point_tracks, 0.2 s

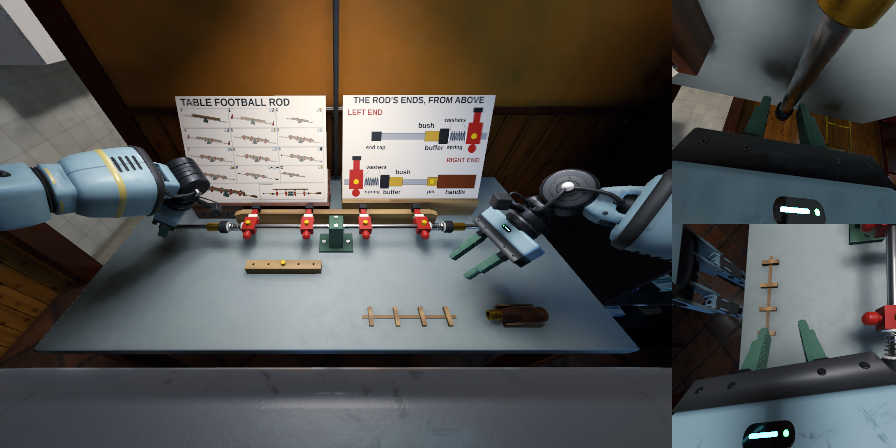R 273 86 479, -59 66 46, -23 -68 69, 40. L -467 8 622, -64 53 56, 0 73 -69, 37. Base. Head 0 46. Camera 1430, 0 -69 -72
0: (516.8, 226.5, 0.424)
1: (471.7, 275.0, 0.458)
2: (454.4, 252.4, 0.500)
10: (177.2, 200.3, 0.555)
11: (161.4, 233.5, 0.603)
12: (171.8, 218.5, 0.642)
base: (0.000, 0.000, 0.000)
head: (-0.001, 0.807)

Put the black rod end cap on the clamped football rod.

0: (518.2, 237.0, 0.406)
1: (483.0, 289.0, 0.456)
2: (465.6, 265.7, 0.500)
10: (176.5, 200.2, 0.555)
11: (160.9, 233.4, 0.603)
12: (171.3, 218.4, 0.641)
